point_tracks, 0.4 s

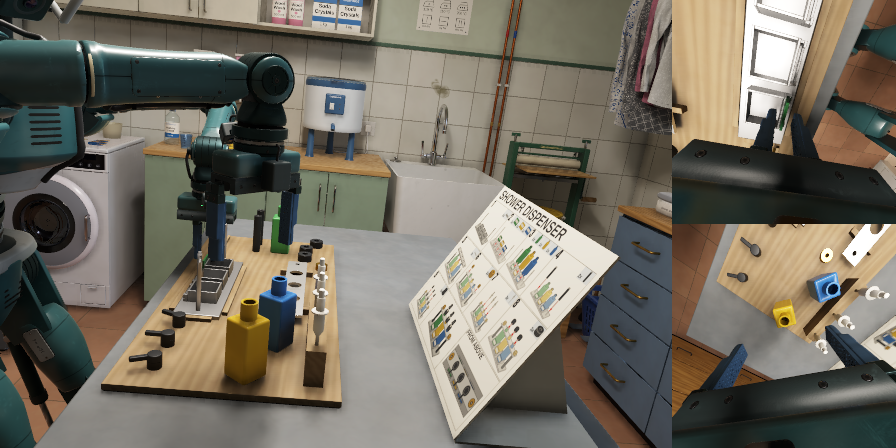R -109 24 699, -10 96 25, 64 -13 76, 110. L -268 60 1091, -10 96 26, -99 -9 -5, 22. Base. Camera 426, 10 -96 -26
0: (257.7, 150.4, 0.669)
1: (212.2, 249.8, 0.650)
2: (287.2, 233.8, 0.748)
10: (207.3, 195.5, 1.060)
11: (194.6, 251.3, 1.090)
12: (215.2, 253.2, 1.092)
base: (0.000, 0.000, 0.000)

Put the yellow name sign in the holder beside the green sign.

0: (257.6, 150.3, 0.669)
1: (212.1, 249.7, 0.650)
2: (287.1, 233.8, 0.748)
10: (211.2, 156.9, 1.065)
11: (198.5, 213.5, 1.096)
12: (219.0, 215.5, 1.098)
